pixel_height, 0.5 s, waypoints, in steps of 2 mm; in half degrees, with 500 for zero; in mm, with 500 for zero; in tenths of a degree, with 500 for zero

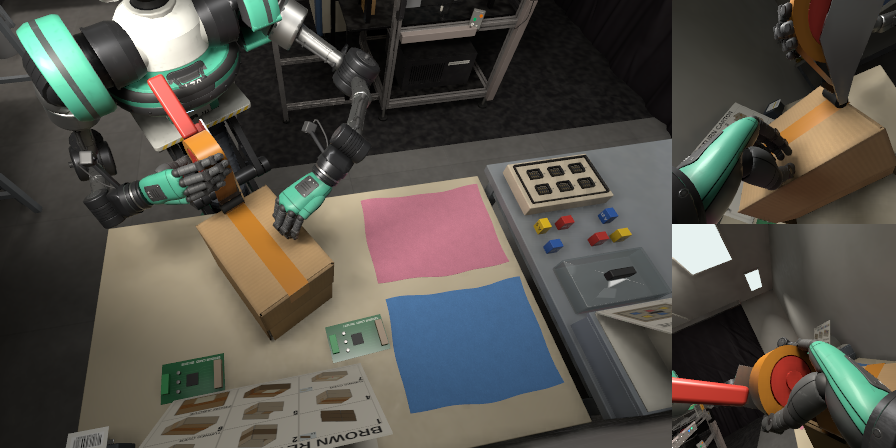R -267 594 512, 64 13 76, 71 -49 -51, 96, tips 14 -7 123, 22 113 119, 4 113 123, -12 109 121, -29 107 101. L -100 701 418, -22 96 -18, 74 28 61, 11, tips 15 -34 124, 21 -59 125, 4 -59 126, -12 -61 121, -27 -63 109. Base. Camera 1711, 0 86 51, 100 0 0

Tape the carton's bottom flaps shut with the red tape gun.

R202156553494499495493t503531501i496484504m501477503r502492502l500500500 L289225501500500500509t498509502i500499501m500500500r500499500l500499500 B500500500
